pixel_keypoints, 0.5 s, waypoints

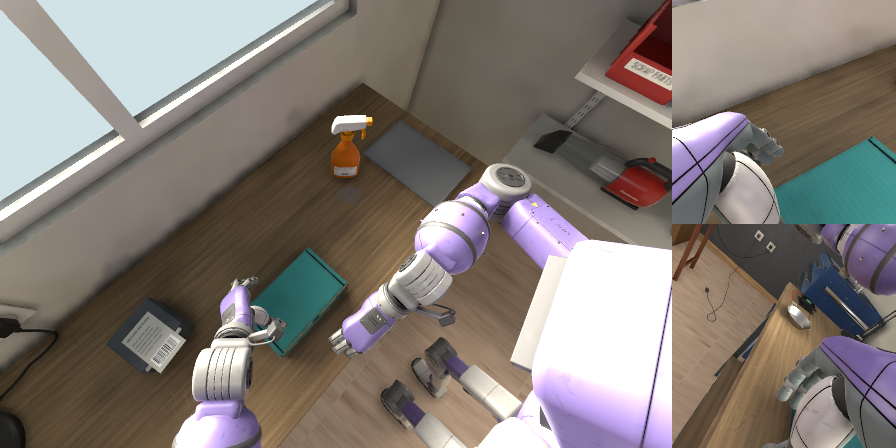R 44 232 631, -18 37 91, -73 58 -38, 44, tips 15 18 124, 21 76 125, 4 77 125, -12 77 121. L -149 169 644, 33 20 92, 62 69 -37, 96, tips 16 11 123, 21 -105 124, 4 -106 125, -12 -106 122. Base. Camera 1577, 1 -40 -92

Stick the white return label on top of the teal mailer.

R520623517521627507497641522t500500500i501500501m500500500r500501501 L366669408402676461388626414t499472501i500528501m500524500r500521500 B500500500
